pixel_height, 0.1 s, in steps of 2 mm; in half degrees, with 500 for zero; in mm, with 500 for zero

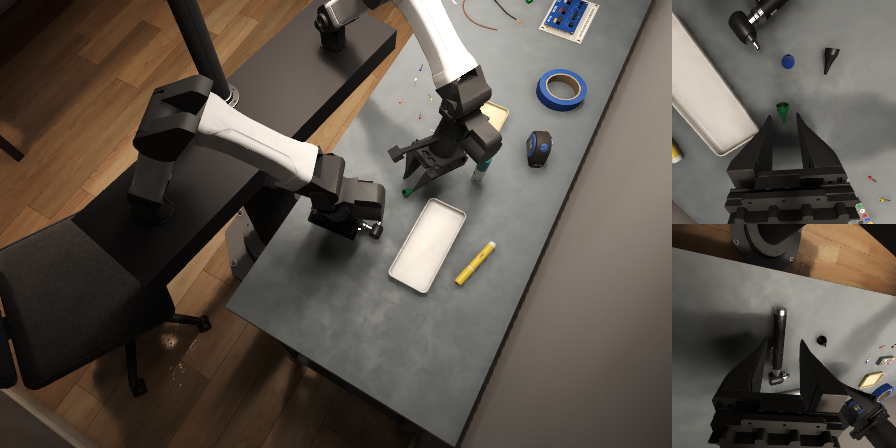R -55 883 443, 13 95 29, 42 -32 85, 44. L 131 893 504, -22 97 -13, -54 -1 84, 33. Camera 1743, -4 91 41, 100 4 0

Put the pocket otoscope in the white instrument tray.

R326207423500499499500 L410184418499500500500
